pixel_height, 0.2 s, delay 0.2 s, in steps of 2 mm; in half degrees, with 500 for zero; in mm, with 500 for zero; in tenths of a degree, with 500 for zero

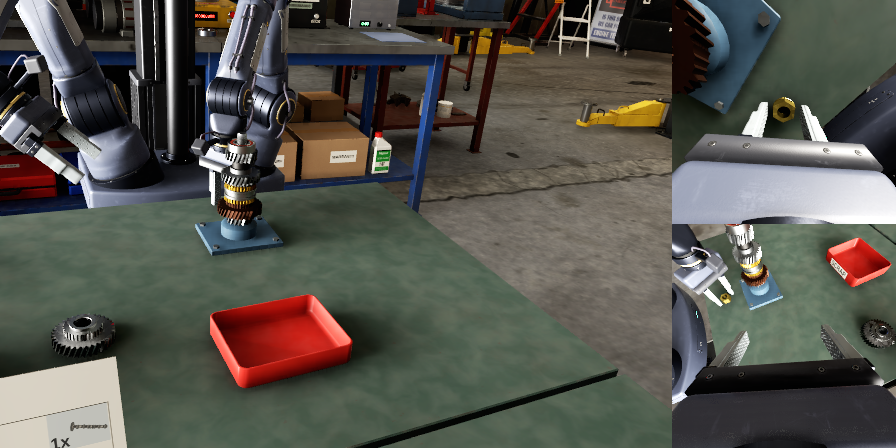R -380 391 976, 76 64 8, 10 0 -99, 105. L -178 544 1202, 0 100 0, -84 0 54, 46. Base. Camera 1362, 4 43 90, 100 -10 0

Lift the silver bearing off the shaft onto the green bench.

R083161485 L225197414500500500525 B500500500
